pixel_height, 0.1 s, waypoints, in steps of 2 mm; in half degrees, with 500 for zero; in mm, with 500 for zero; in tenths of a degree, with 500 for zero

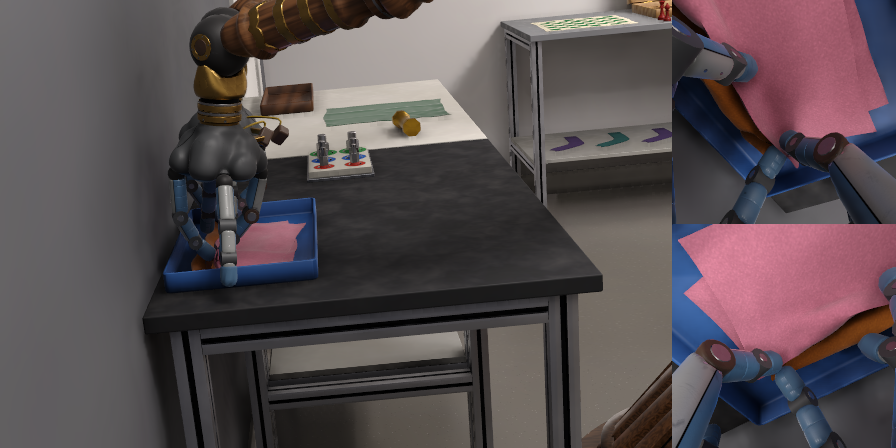R -223 418 1531, -14 99 -1, -96 -14 -24, 0, tips 0 -16 176, 118 0 176, 0 2 173, -117 0 176. L -205 414 1334, -14 99 -1, 96 14 24, 0, tips 0 8 180, 117 0 176, -1 -11 178, -117 0 176. Base. Camera 1255, -3 28 96, 100 9 0

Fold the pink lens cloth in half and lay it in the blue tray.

R220213419500501499516t500497503i523500486m500516506r478500487 L217247420500501500513t500511499i521500488m501493500r480500488 B500500500
